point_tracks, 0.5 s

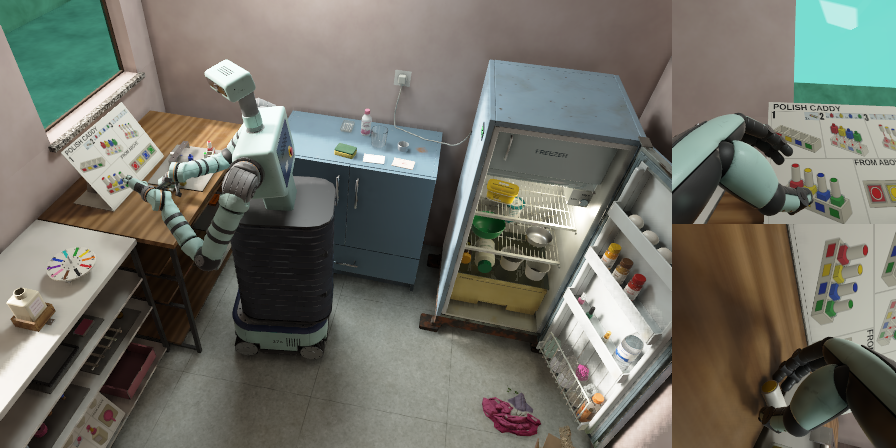R -721 -153 2148, 5 30 95, -99 -12 9, 27, tips 13 20 104, 20 59 105, 5 59 105. L -783 -169 1933, -36 -23 91, 84 34 42, 37, tips 13 -14 104, 18 -64 106, 4 -64 105. Base. Camera 2125, 3 -74 -67
0: (159.2, 177.1, 2.034)
1: (175.0, 188.5, 2.146)
2: (164.7, 187.3, 2.150)
3: (0.013, 0.020, 0.104)
4: (0.020, 0.059, 0.105)
5: (0.005, 0.059, 0.105)
10: (135.5, 184.8, 1.824)
11: (143.2, 182.6, 1.945)
12: (128.4, 177.2, 1.921)
13: (0.013, -0.014, 0.104)
14: (0.018, -0.064, 0.106)
15: (0.004, -0.064, 0.105)
base: (0.000, 0.000, 0.000)

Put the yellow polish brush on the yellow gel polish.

0: (159.2, 177.1, 2.034)
1: (174.0, 188.4, 2.147)
2: (165.8, 187.5, 2.150)
3: (0.013, 0.023, 0.104)
4: (0.020, 0.054, 0.105)
5: (0.005, 0.052, 0.105)
10: (135.5, 184.8, 1.825)
11: (143.2, 182.7, 1.945)
12: (128.4, 177.2, 1.921)
13: (0.012, -0.014, 0.104)
14: (0.018, -0.064, 0.105)
